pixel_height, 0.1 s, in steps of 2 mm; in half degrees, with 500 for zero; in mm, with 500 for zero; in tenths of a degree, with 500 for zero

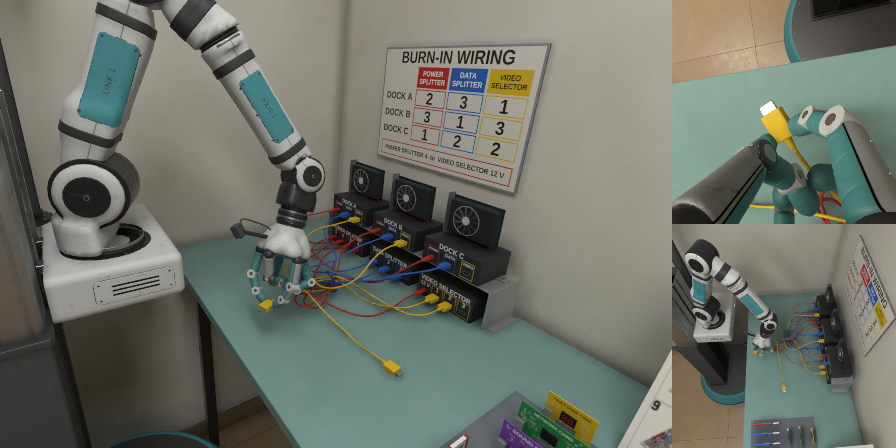R -105 418 650, -20 91 -37, 43 42 80, 39, tips 0 28 100, 16 -2 144, 16 22 108, -16 22 108, -16 -2 145. Base. Camera 1305, 2 36 93, 100 -6 0

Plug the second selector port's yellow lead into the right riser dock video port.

R280302447499483500499t500500500i482501490m500500500r500500500l518502489 B500500500
